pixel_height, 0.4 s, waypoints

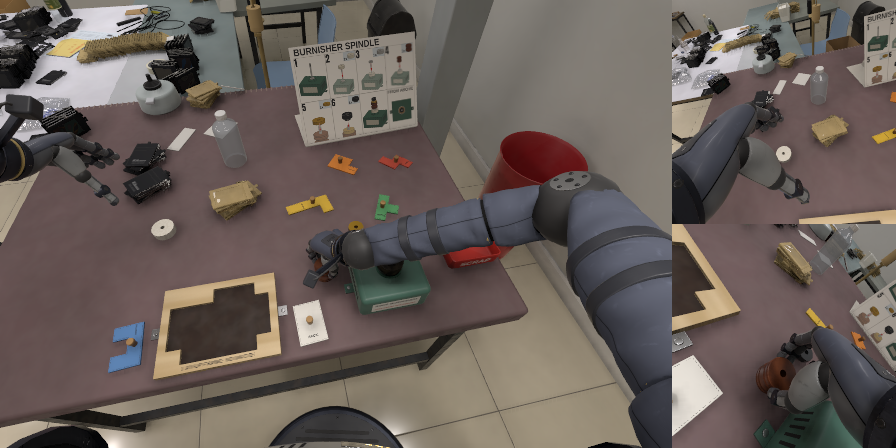R -28 672 373, 0 100 0, -61 0 80, 41, tips 15 19 124, 24 75 126, 7 75 125, -10 43 56, -22 42 51. L -407 404 407, 39 91 17, 41 0 -91, 96, tips 15 12 123, 21 -106 124, 4 -106 125, -13 -107 122, -28 -104 102. Base. Head 2 53. Camera 712, 0 80 60, 100 0 0

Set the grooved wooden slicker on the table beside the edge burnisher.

R323265040499500500504t500497500i500503500m500503500r500499500l501499501 L110176308500501501500 B500500500 E500499
